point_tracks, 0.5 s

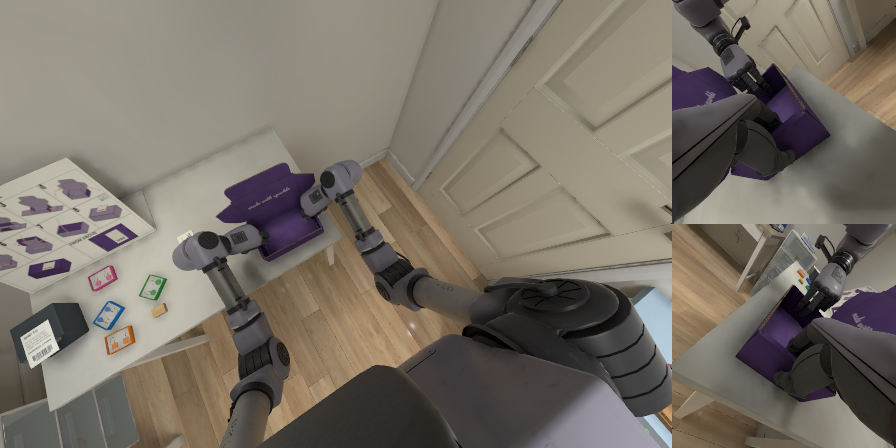R -77 -32 796, -12 26 96, -87 45 -23, 3, tips 15 39 123, 21 57 125, 5 58 125, -12 43 56, -28 40 51. L -259 71 761, 1 17 98, -87 48 -7, 9, tips 15 -36 123, 22 -60 124, 5 -60 124, -12 -44 56, -28 -41 51. Base. Camera 1583, 0 -32 -95
0: (314.4, 202.3, 0.681)
1: (316.3, 212.5, 0.799)
2: (310.4, 215.3, 0.794)
3: (0.015, 0.039, 0.123)
4: (0.021, 0.057, 0.125)
5: (0.005, 0.058, 0.125)
6: (-0.012, 0.043, 0.056)
7: (-0.028, 0.040, 0.051)
10: (244.1, 240.4, 0.643)
11: (254.9, 246.0, 0.760)
12: (262.5, 241.8, 0.762)
13: (0.015, -0.036, 0.123)
14: (0.022, -0.060, 0.124)
15: (0.005, -0.060, 0.124)
16: (-0.012, -0.044, 0.056)
17: (-0.028, -0.041, 0.051)
base: (0.000, 0.000, 0.000)

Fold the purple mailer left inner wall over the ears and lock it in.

0: (314.9, 203.0, 0.685)
1: (316.5, 213.4, 0.802)
2: (311.5, 215.9, 0.798)
3: (0.021, 0.070, 0.107)
4: (0.020, 0.039, 0.117)
5: (0.005, 0.046, 0.120)
10: (246.2, 241.0, 0.651)
11: (256.9, 246.9, 0.768)
12: (263.1, 243.5, 0.770)
13: (0.016, -0.043, 0.121)
14: (0.022, -0.059, 0.123)
15: (0.005, -0.057, 0.123)
16: (-0.012, -0.041, 0.063)
17: (-0.028, -0.038, 0.058)
